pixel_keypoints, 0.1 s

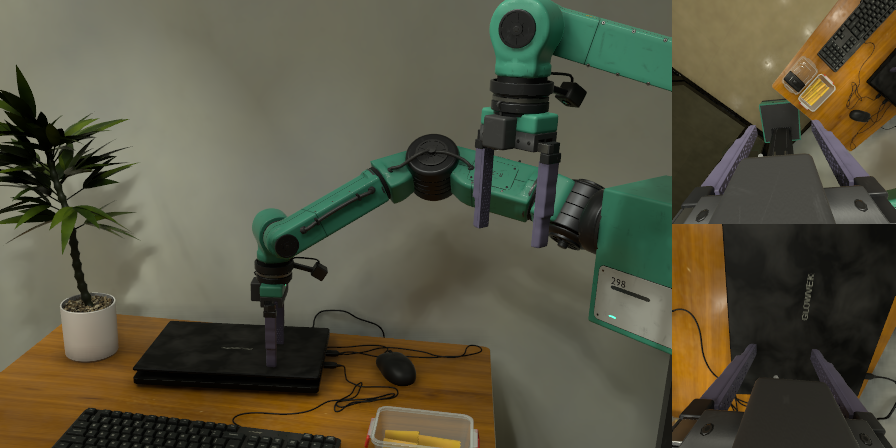R -111 229 1364, -1 95 30, 8 -30 95, 80. L 206 3 881, -1 96 29, -58 -25 78, 80. Camera 669, 1 -96 -29

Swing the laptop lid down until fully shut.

R438603503435713502443676502 L680353500641488500704519500
